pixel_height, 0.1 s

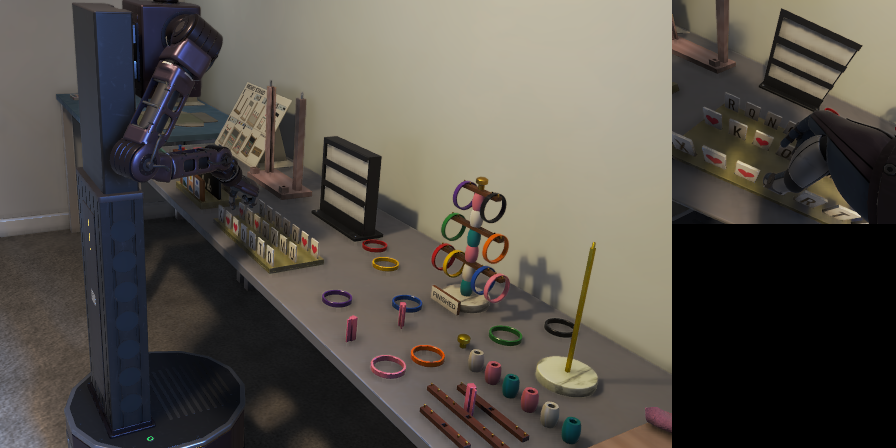R -219 640 1830, -14 94 31, 90 0 43, 26, tips 13 12 105, 13 65 105, 5 36 63, -9 34 56, -18 33 50. Base. Camera 738, 2 35 94, 100 -6 0

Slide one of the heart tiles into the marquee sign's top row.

R238208081500500500487t500509500i500489500m500500500r500500500l500500500
